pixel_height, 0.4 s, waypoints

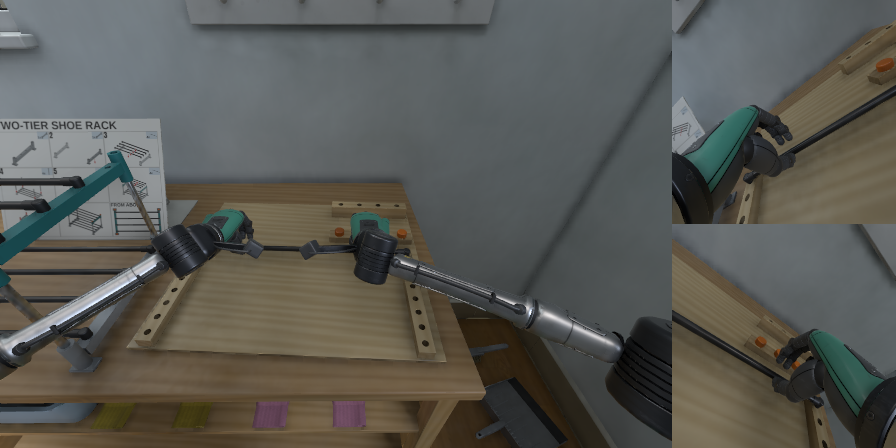R 51 415 477, 2 91 42, 4 -42 90, 21, tips 15 29 124, 24 66 125, 7 64 125, -10 40 66, -22 39 59. L -210 416 488, 2 91 42, -4 42 -91, 19, tips 15 -29 125, 24 -63 126, 6 -64 126, -10 -40 66, -22 -39 59. Base. Head 0 27. Camera 470, 0 60 80, 100 0 0

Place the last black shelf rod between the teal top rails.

R358248043500499501488t500504500i500493501m500492500r500500500l500500499 L244245042500500501481t500493500i500510500m500510500r500500500l501500500 B500500500
